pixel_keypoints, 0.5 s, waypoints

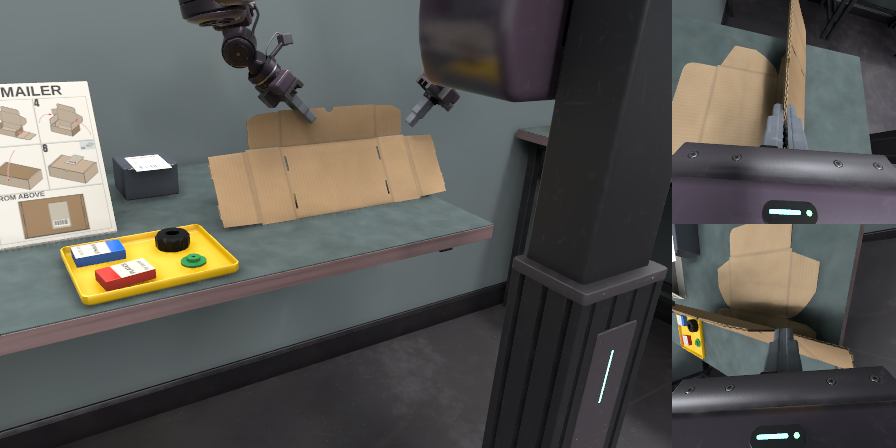R 184 -251 1390, -64 75 17, 59 35 73, 0. L -59 -234 1252, 64 57 51, 51 18 -84, 3. Base. Camera 447, 4 -93 -37

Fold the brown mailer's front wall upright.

R605288501 L461275409500339423497338419 B500500500
